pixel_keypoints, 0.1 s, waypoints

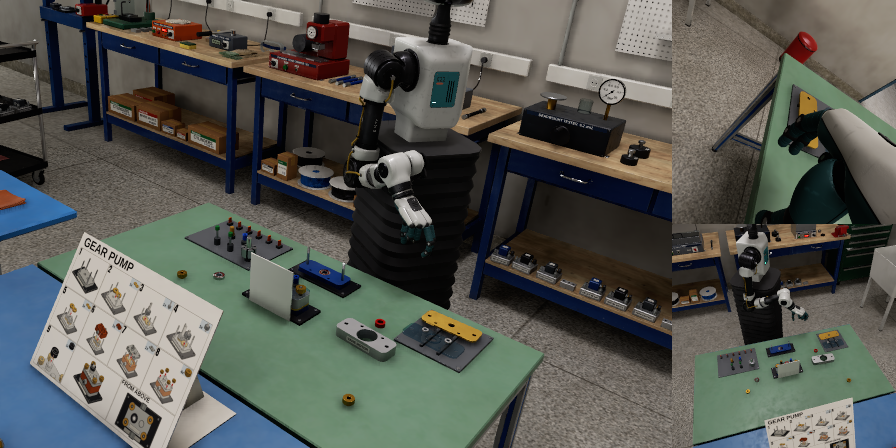R 217 59 1756, -9 91 41, 65 37 -67, 68, tips 15 5 124, 24 89 125, 6 88 125, -10 40 66, -22 39 60. Base. Camera 905, 9 -90 -43

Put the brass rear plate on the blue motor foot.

R597499435584549447594576428i500500500m500501500l500500500 B499500500
